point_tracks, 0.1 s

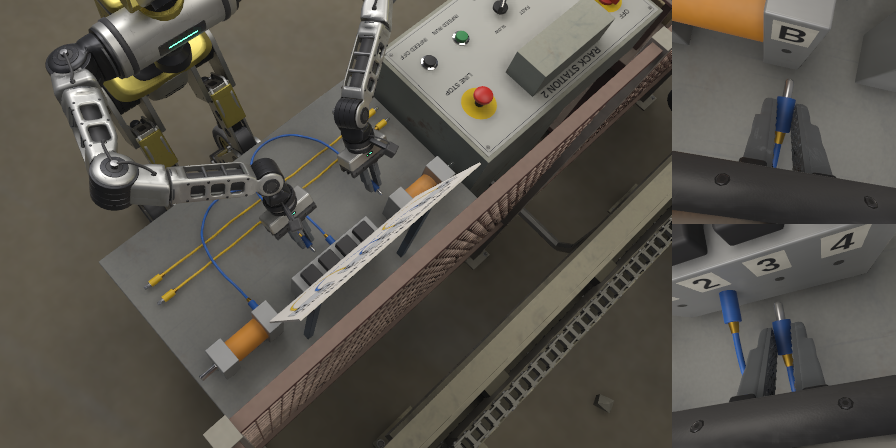R -70 34 1455, 33 61 72, -74 64 -20, 14. L 86 -95 1522, 26 66 71, -74 60 -30, 14. Base. Camera 1442, 8 -35 -93
0: (282.7, 204.2, 1.369)
1: (309.4, 233.4, 1.458)
2: (297.9, 243.4, 1.451)
10: (360.1, 144.0, 1.437)
11: (366.6, 186.7, 1.517)
12: (377.2, 178.1, 1.527)
base: (0.000, 0.000, 0.000)

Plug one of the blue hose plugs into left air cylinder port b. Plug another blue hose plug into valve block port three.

0: (282.8, 205.8, 1.369)
1: (307.1, 237.0, 1.457)
2: (300.3, 242.8, 1.453)
10: (361.6, 144.4, 1.437)
11: (370.3, 185.3, 1.519)
12: (376.5, 180.2, 1.525)
